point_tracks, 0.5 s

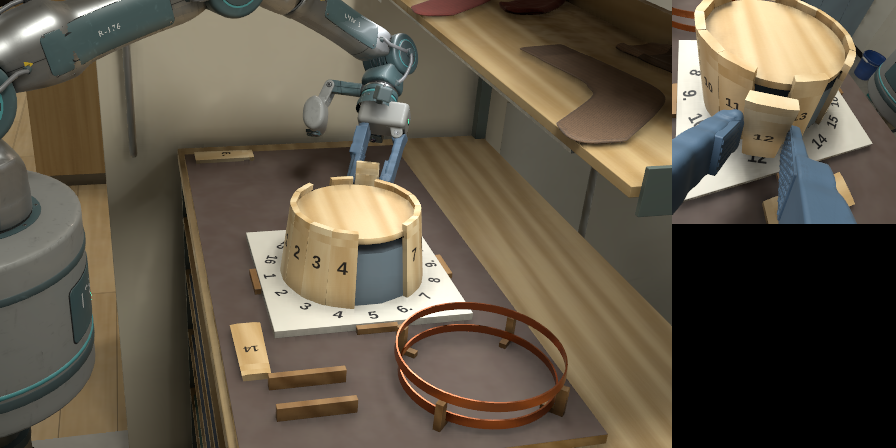R 35 -73 1417, -24 89 -38, -96 -16 23, 37. Base. Camera 701, 5 -89 -46
0: (372.7, 117.9, 1.463)
1: (372.8, 181.7, 1.411)
2: (339.6, 176.5, 1.424)
base: (0.000, 0.000, 0.000)

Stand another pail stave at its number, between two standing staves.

0: (370.7, 124.0, 1.452)
1: (367.6, 187.9, 1.400)
2: (340.1, 183.5, 1.411)
